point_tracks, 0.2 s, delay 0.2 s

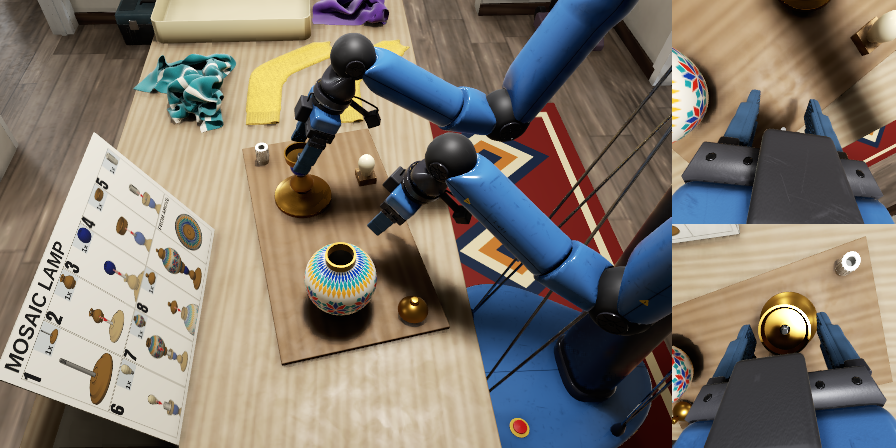R -67 -140 1025, -43 60 67, -10 -77 63, 76. L 93 -15 984, -35 37 86, 59 -62 51, 56. Base. Camera 848, 0 -63 -78
0: (326.0, 103.4, 0.944)
1: (301.5, 168.1, 0.995)
2: (298.6, 133.8, 1.055)
10: (416.3, 186.9, 0.880)
11: (396.3, 202.3, 1.003)
12: (373.7, 227.6, 0.964)
base: (0.000, 0.000, 0.000)

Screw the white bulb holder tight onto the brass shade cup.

0: (313.0, 74.8, 0.922)
1: (295.0, 143.1, 0.976)
2: (287.1, 113.4, 1.028)
